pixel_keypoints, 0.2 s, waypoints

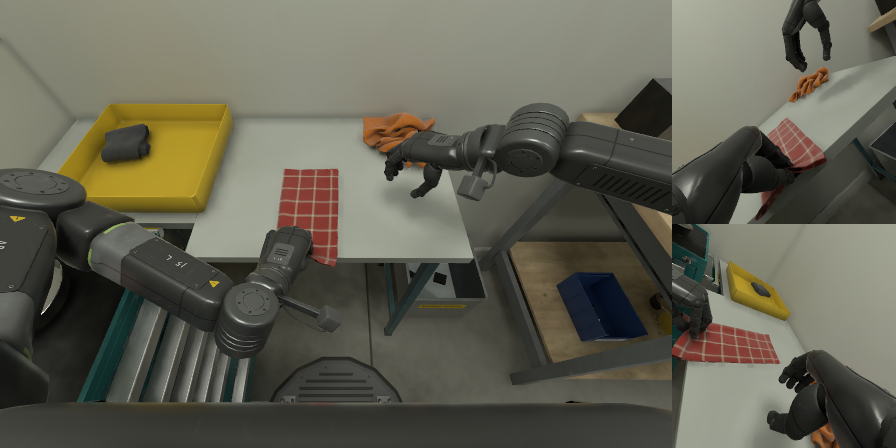R 132 -80 553, -16 43 89, -75 -64 18, 41, tips 16 19 125, 21 75 125, 4 75 125, -12 75 122, -27 77 110. L -61 59 568, 9 18 98, -20 97 -16, 0, tips 14 -41 126, 22 -52 126, 3 -50 126, -13 -48 122, -28 -49 109. Base. Head 0 55. Camera 527, 0 -56 -83

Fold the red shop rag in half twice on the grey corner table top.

Rt500500500m500500500r500500500l500500500 L454527497468546497470531498t505465484i497520491m501508495r500500500l500500500 B500500500
